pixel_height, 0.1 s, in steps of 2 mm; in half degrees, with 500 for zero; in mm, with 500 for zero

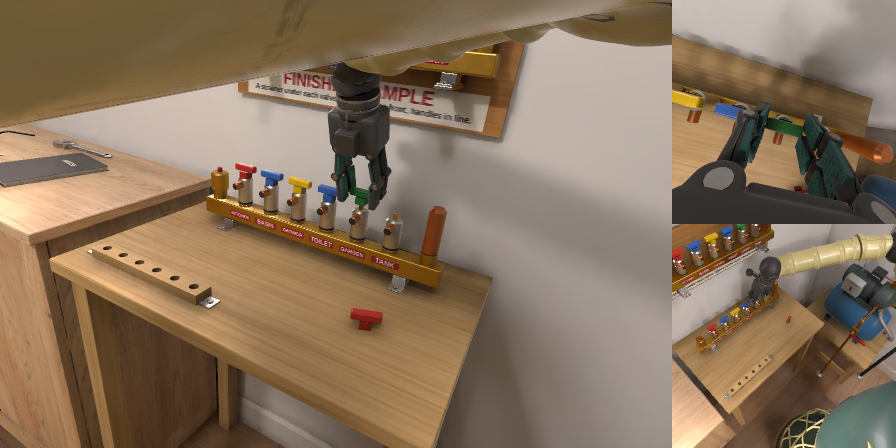R 65 220 654, 17 94 30, 88 0 -47, 45. Camera 1131, 4 40 91, 100 -9 0

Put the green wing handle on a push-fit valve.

R361192452500500500491
